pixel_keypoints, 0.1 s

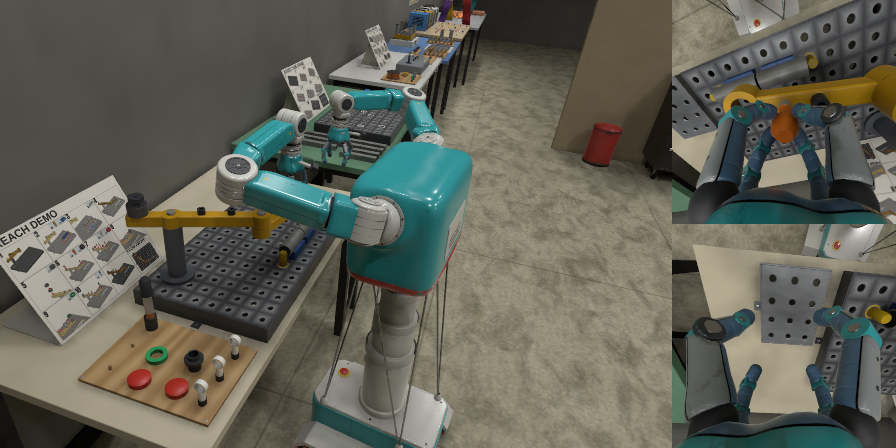R 3 -241 1785, -8 86 50, -85 20 -49, 80, tips 0 -47 123, 47 0 123, 0 47 123, -47 0 123. L -137 -96 1436, -7 86 51, 13 52 -85, 26, tips 0 21 123, 19 0 123, 0 -19 123, -20 0 124. Base. Camera 868, 7 -86 -50

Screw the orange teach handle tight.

R502355500510399498489404501i501500500m500500500r500500500 L454395500458457500449445499t500504500i505500499m500495499r496500499 B500500500
